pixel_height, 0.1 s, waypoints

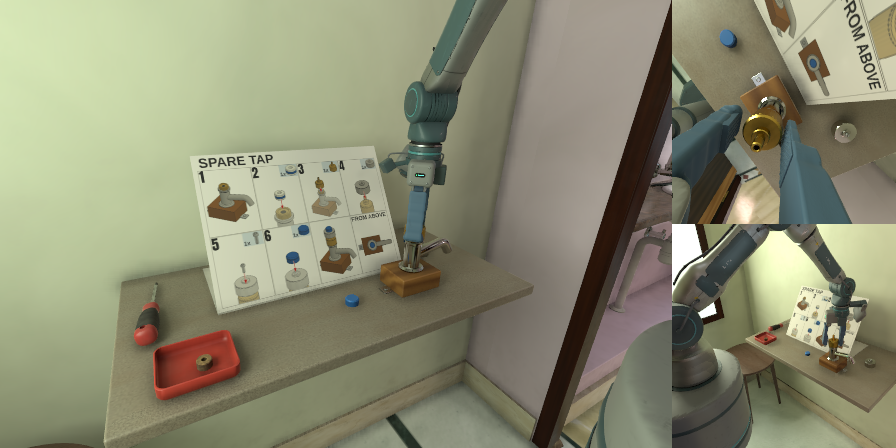R 174 259 668, 0 100 -1, 30 1 95, 52. Base. Camera 381, 1 36 93, 100 -2 0

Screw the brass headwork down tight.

R410227122500446501500 B500501500
